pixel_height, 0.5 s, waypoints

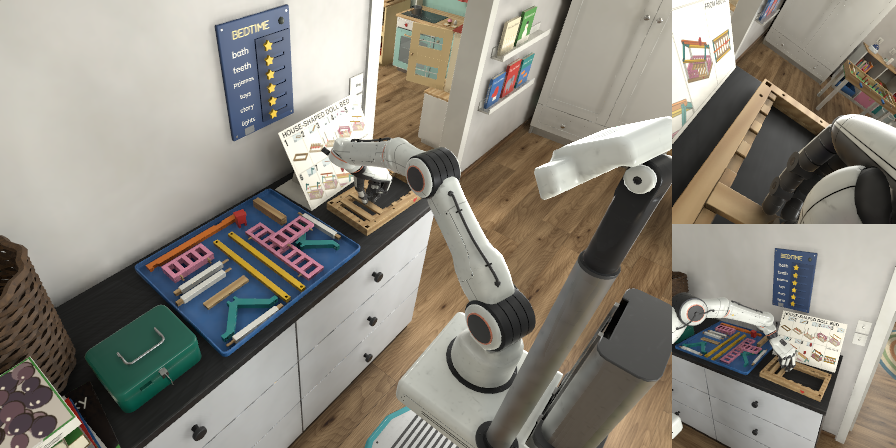R 133 1034 1300, 1 100 1, 76 -2 65, 3, tips 20 53 177, 34 75 177, 9 81 178, -15 60 80, -31 60 73. Base. Camera 1086, 1 67 75, 100 -2 0

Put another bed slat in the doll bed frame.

R367197050500500500497t502512496i499497499m500494498r500500500l501500500 B500500500
